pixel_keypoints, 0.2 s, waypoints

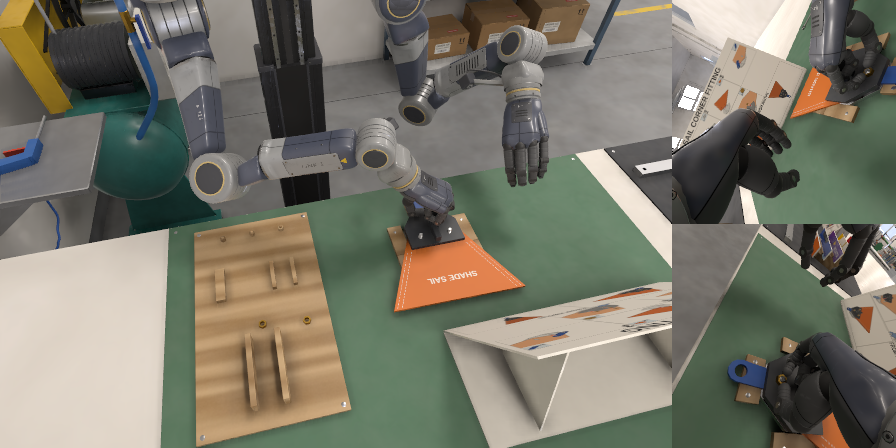R 188 -15 881, 3 62 79, 100 3 -6, 1, tips 15 35 106, 18 59 107, 7 43 69, -9 40 62, -21 39 56. L 355 -99 833, 28 80 54, 34 -61 72, 30, tips 15 -24 125, 21 -69 126, 4 -69 125, -12 -70 122, -27 -72 109. Base. Camera 699, -3 -62 -78

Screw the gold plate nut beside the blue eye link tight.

R598427502583487502596488501t502495500i500505500m500500500r500500500l501501500 L675339500678415498678433503t500500500i500500500m500500500r500500500l500500500 B500500500
